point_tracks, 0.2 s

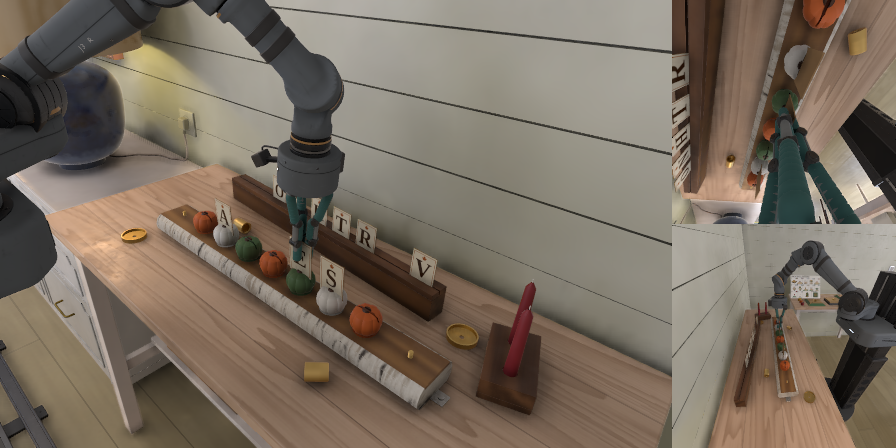R -61 49 814, -10 83 54, 31 54 -78, 7. Base. Camera 570, 3 -87 -49
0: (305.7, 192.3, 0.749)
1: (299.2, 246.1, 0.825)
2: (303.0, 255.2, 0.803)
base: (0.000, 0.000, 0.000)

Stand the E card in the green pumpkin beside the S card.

0: (305.7, 195.7, 0.752)
1: (298.8, 247.8, 0.831)
2: (303.5, 259.3, 0.804)
